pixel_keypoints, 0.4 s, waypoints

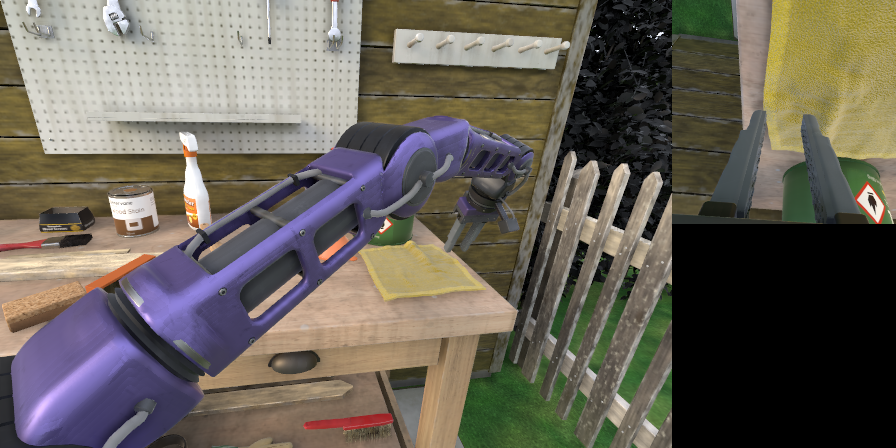R 278 51 769, -11 69 72, -98 5 -19, 30. Camera 379, 2 -93 -36

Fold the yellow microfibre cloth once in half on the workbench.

R632498541623548537603550537
